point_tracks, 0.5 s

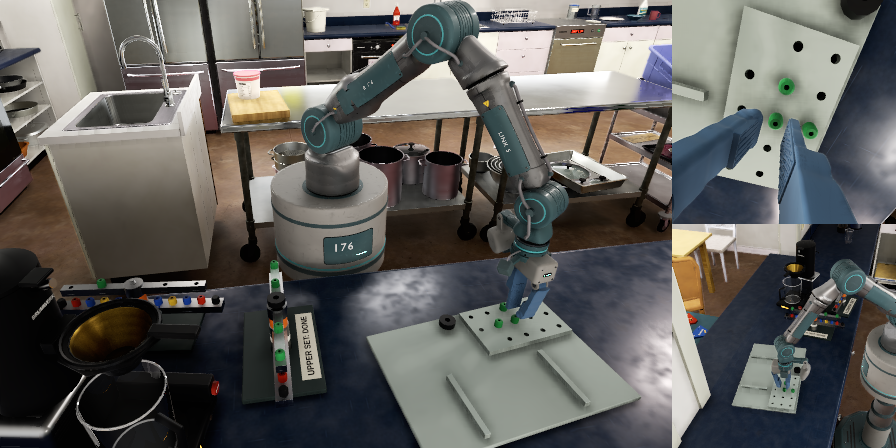R 389 174 973, 1 85 52, -30 -50 82, 23. Base. Camera 720, -1 -86 -52
0: (525.9, 258.4, 0.911)
1: (520.5, 309.8, 0.956)
2: (508.2, 297.2, 0.991)
base: (0.000, 0.000, 0.000)

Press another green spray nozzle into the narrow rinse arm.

0: (523.7, 266.9, 0.923)
1: (518.4, 317.3, 0.968)
2: (506.4, 304.6, 1.003)
